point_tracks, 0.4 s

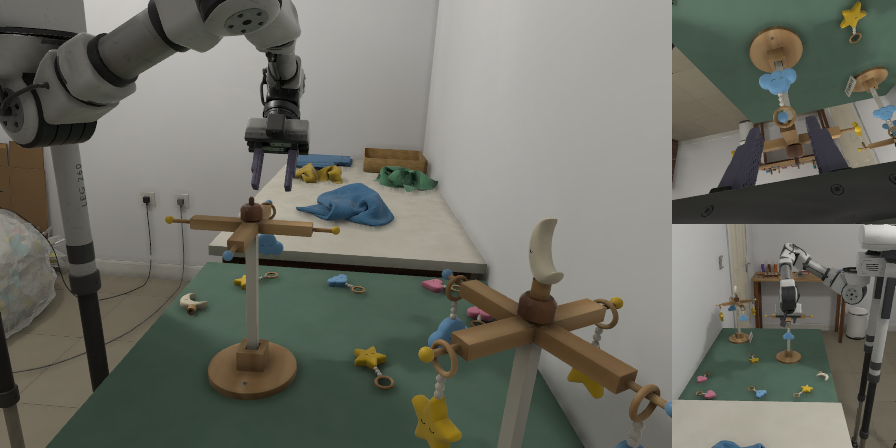R -111 -72 794, -7 91 -41, 100 6 -4, 46. Base. Camera 456, 5 -95 -30
0: (279.1, 124.8, 0.844)
1: (252.2, 180.4, 0.795)
2: (289.8, 182.3, 0.793)
base: (0.000, 0.000, 0.000)

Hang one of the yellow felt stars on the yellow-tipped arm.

0: (273.4, 117.8, 0.862)
1: (244.1, 171.1, 0.811)
2: (287.9, 175.9, 0.818)
